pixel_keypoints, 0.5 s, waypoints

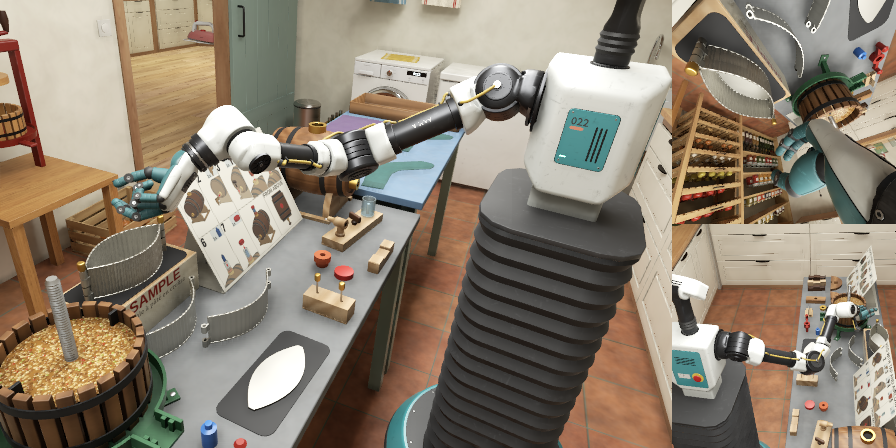R -381 -55 838, -99 4 -11, 5 100 -8, 20, tips 15 30 124, 24 64 125, 6 65 125, -10 41 66, -22 39 60. Base. Camera 683, 8 -88 -48

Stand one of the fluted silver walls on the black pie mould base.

R396485534353539588364562578t500500500i500500500r500500500l500500500 B500500500
